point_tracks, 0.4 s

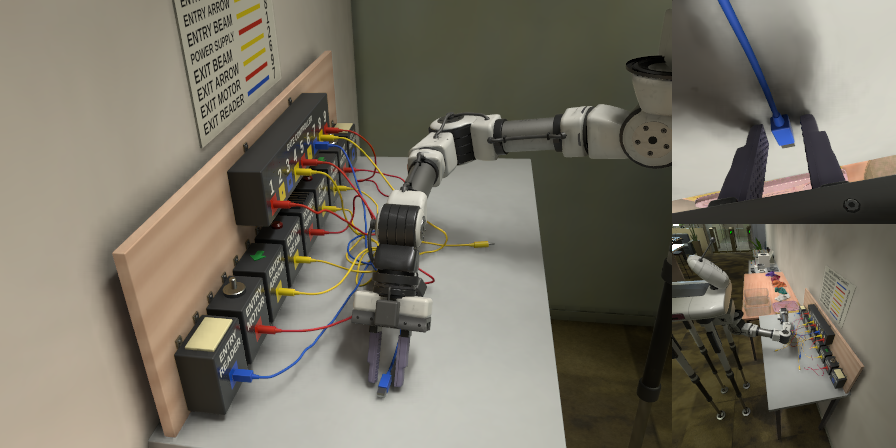R 75 225 906, -10 99 -5, 95 8 -30, 28. Base. Camera 643, -8 -88 -47
0: (392.9, 294.1, 0.913)
1: (369.6, 372.4, 0.914)
2: (401.2, 377.4, 0.899)
base: (0.000, 0.000, 0.000)

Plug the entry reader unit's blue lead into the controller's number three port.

0: (392.9, 294.0, 0.913)
1: (378.7, 373.8, 0.909)
2: (391.9, 375.9, 0.903)
